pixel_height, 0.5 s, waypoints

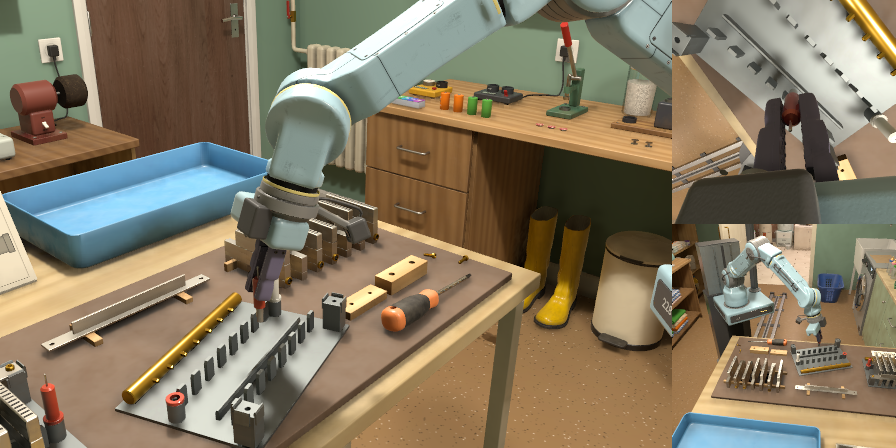R -79 354 644, -28 94 -18, -54 0 84, 11. Base. Camera 476, 0 40 92, 100 -1 0

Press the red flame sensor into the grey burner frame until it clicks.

R188327118500491501489 B500500500
